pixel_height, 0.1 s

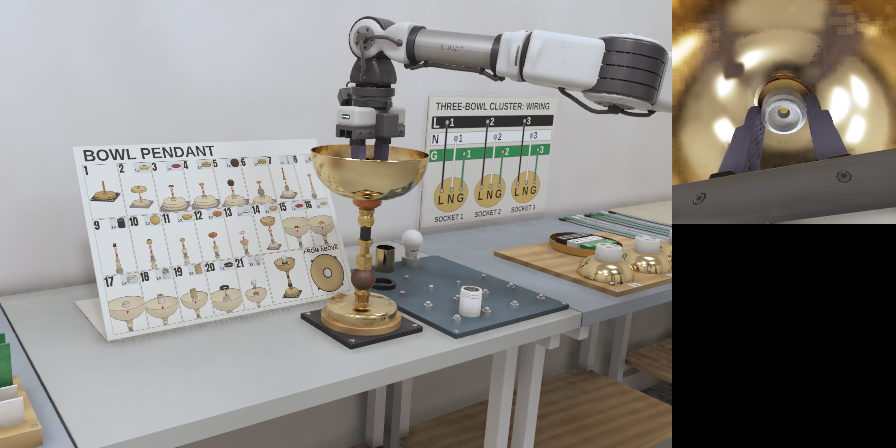R 61 188 1075, 1 100 -1, 74 0 67, 36. Base. Camera 425, 1 23 97, 100 -4 0

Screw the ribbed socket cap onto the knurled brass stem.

R367181237501555500465 B500500500
